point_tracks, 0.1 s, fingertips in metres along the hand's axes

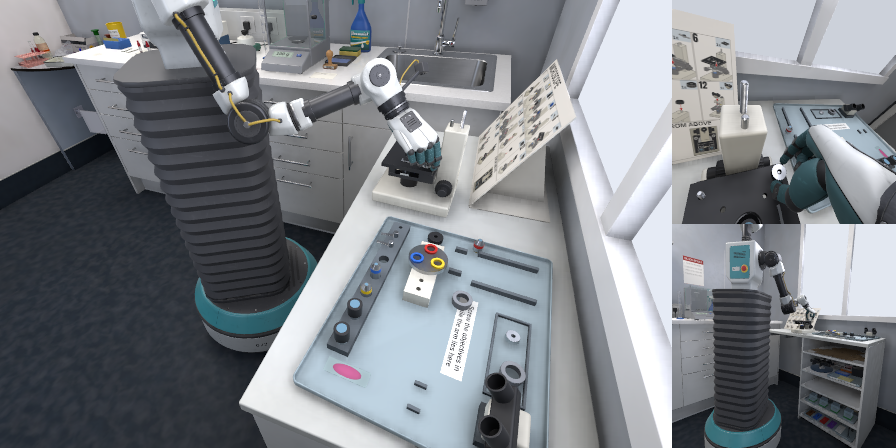R 215 -145 819, 32 61 73, 49 55 -68, 15, tips 14 26 124, 16 67 125, 7 44 67, -10 42 59, -22 40 54. Base. Camera 1382, -3 -76 -65
0: (418.9, 119.8, 0.732)
1: (421.3, 158.5, 0.831)
2: (431.1, 164.9, 0.807)
3 thumb: (0.014, 0.026, 0.124)
4 index: (0.016, 0.067, 0.125)
5 middle: (0.007, 0.044, 0.067)
6 ring: (-0.010, 0.042, 0.059)
7 little: (-0.022, 0.040, 0.054)
base: (0.000, 0.000, 0.000)

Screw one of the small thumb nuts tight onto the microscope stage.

0: (426.6, 122.3, 0.721)
1: (419.7, 159.5, 0.827)
2: (433.6, 163.4, 0.811)
3 thumb: (0.015, 0.026, 0.124)
5 middle: (0.006, 0.044, 0.069)
6 ring: (-0.010, 0.042, 0.062)
7 little: (-0.021, 0.039, 0.057)
